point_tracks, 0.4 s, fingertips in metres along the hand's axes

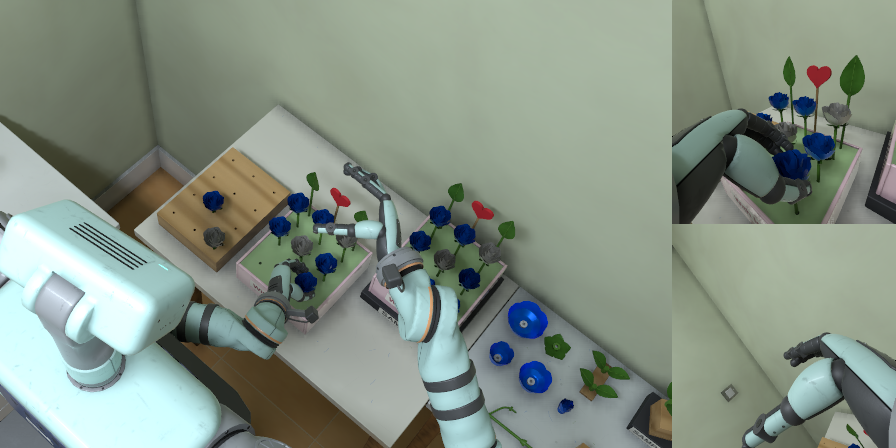R 0 -34 1104, -91 -37 21, 42 -83 37, 81, tips 13 -10 103, 18 89 104, 3 90 105. L -58 107 1529, 52 9 85, 34 89 -30, 33, tips 13 -12 104, 18 -59 105, 3 -57 105. Base. Camera 1537, 10 -48 -87
0: (415.8, 230.3, 1.078)
1: (318.9, 228.4, 1.085)
2: (350.0, 168.5, 1.122)
3 thumb: (0.013, -0.010, 0.103)
4 index: (0.018, 0.089, 0.104)
5 middle: (0.003, 0.090, 0.105)
10: (267.0, 277.3, 1.427)
11: (309.1, 292.3, 1.521)
12: (300.0, 266.6, 1.537)
13 thumb: (0.013, -0.012, 0.104)
14 index: (0.018, -0.059, 0.105)
15 middle: (0.003, -0.057, 0.105)
base: (0.000, 0.000, 0.000)

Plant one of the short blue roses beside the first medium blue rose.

0: (415.8, 230.3, 1.078)
1: (318.9, 228.4, 1.085)
2: (349.9, 168.5, 1.122)
10: (267.2, 277.6, 1.431)
11: (309.0, 291.8, 1.525)
12: (300.4, 267.5, 1.540)
13 thumb: (0.013, -0.015, 0.104)
14 index: (0.018, -0.058, 0.106)
